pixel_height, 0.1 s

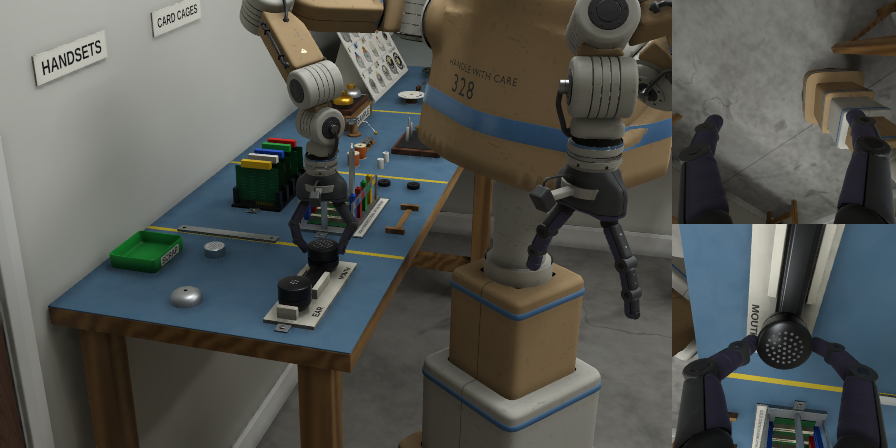R -35 695 1496, 0 100 0, -98 0 18, 50, tips 0 -33 146, 0 34 146. L 281 488 938, 0 100 0, -57 0 82, 126, tips 0 75 146, 0 -74 147. Base. Camera 754, -1 40 92, 100 2 0

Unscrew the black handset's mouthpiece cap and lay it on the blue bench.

R322245059500453500486t500522494i500467490 L580281266500500500500 B500500500
